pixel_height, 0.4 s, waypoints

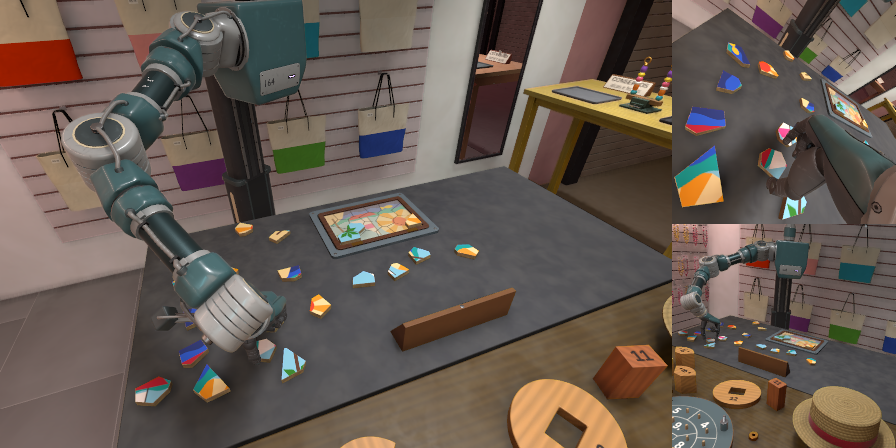R -155 524 386, 0 100 -1, -4 1 100, 37, tips 15 11 124, 15 82 125, 6 44 74, -10 40 66, -22 39 60. Base. Camera 562, -2 58 82, 100 3 0

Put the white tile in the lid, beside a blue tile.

R258345021500499501490t500507500i500492500m500500500r500500500l500500500 B500500500
